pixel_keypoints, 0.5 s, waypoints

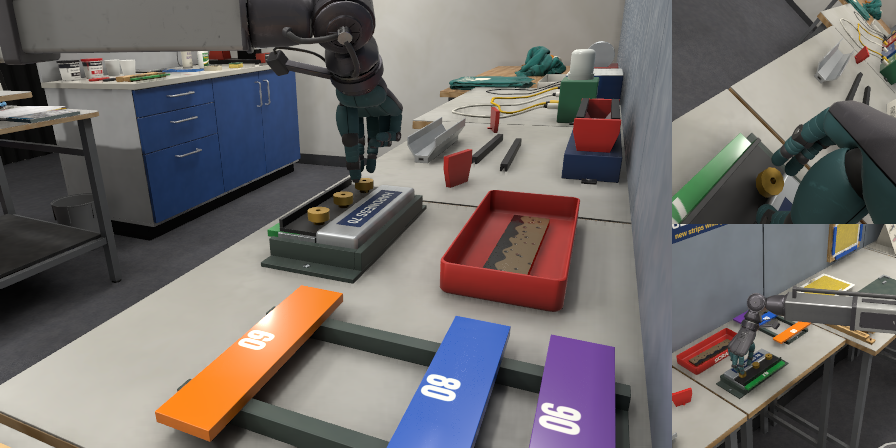R 35 -80 739, 4 94 34, 30 -33 89, 36, tips 15 22 122, 24 73 123, 7 73 123, -9 32 78, -18 32 70. Base. Camera 262, -4 -94 -35

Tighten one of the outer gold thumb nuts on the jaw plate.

R526299520537432526518421515t500500500i500498500m500499500r500500499l500500500 B500500500
